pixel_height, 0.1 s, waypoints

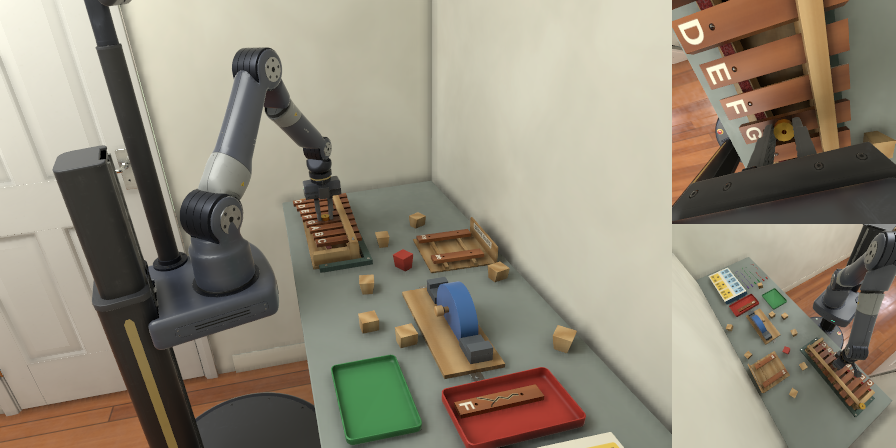R -94 663 1366, 0 100 -1, 98 0 19, 26. Base. Camera 737, -4 45 89, 100 9 0

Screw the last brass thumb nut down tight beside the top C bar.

R324210090502500500493 B500499499
